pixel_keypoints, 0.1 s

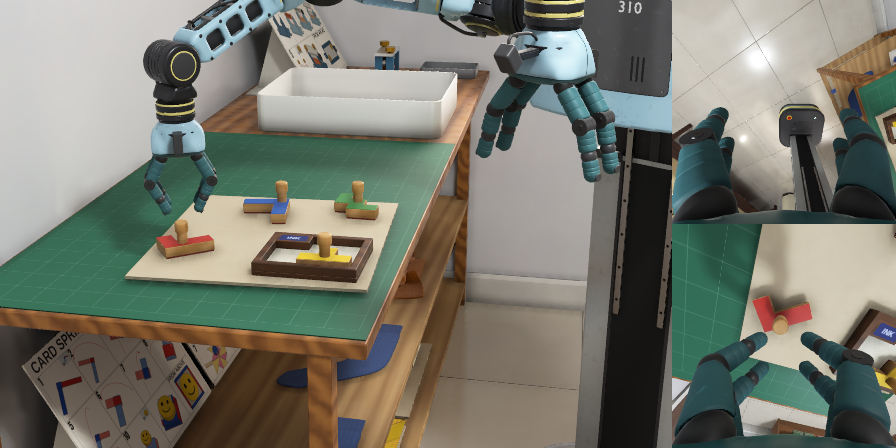R -243 -36 1619, 2 94 34, 99 -7 14, 34, tips 19 -25 131, 19 25 131, -19 25 131, -19 -25 131. L 222 -75 1078, 2 94 34, -72 -23 66, 112, tips 19 66 131, 19 -66 131, -19 -66 131, -19 66 131. Base. Camera 624, -1 -94 -34

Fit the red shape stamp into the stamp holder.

R340365502327476502364472503i500500500m500500500r500500500 L714224500656377500762411500 B500500500
